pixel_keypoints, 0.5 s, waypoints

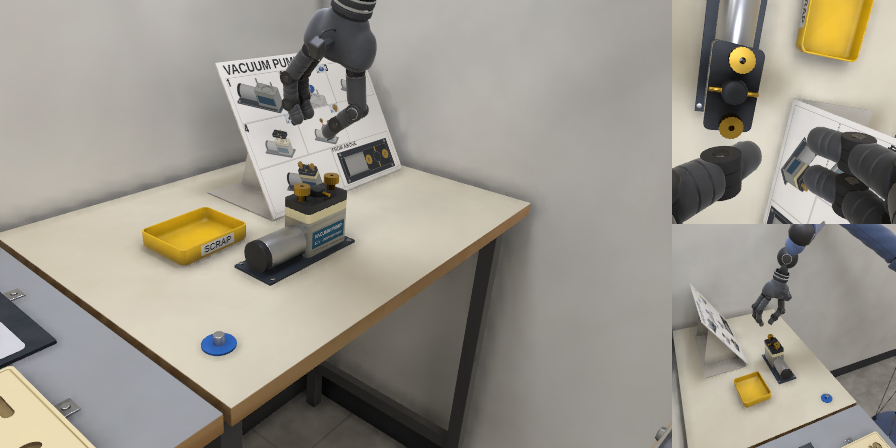R -30 -169 908, -29 72 63, -80 -54 26, 31, tips 0 -28 177, 15 26 178, -15 26 178. Base. Camera 444, 5 -91 -42

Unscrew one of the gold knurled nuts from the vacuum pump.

R504256534511375496490365513t500500499i500500500m500500500 B500500500
